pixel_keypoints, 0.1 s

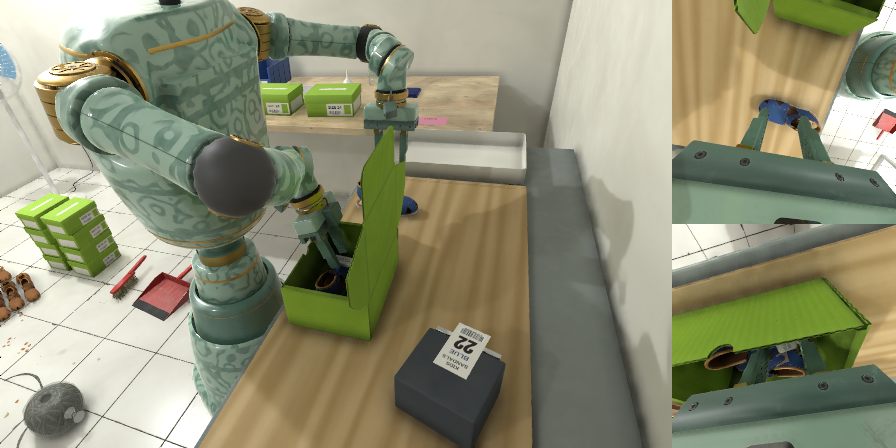R 4 63 837, 41 81 42, 34 -57 75, 40. L 125 -149 924, 7 86 51, -93 -13 34, 41. Base. Camera 597, -10 -82 -57

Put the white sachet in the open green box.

R469457464490545469499517472 L554322500 B500500500
